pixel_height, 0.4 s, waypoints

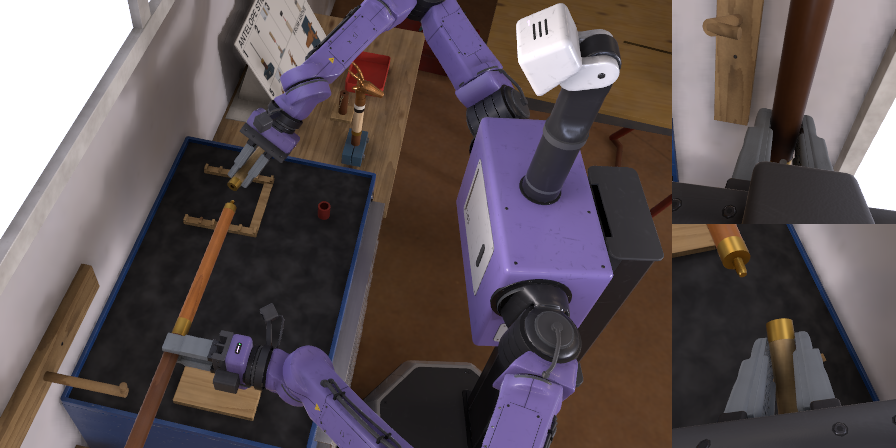R -119 1009 870, -55 73 -40, -82 -37 44, 20. L -195 1007 508, -98 2 21, -2 -100 -1, 22. Base. Camera 1237, 5 80 60, 100 -6 0

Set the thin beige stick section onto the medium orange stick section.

R239184242501468504480 L173347232499500501478 B500500500
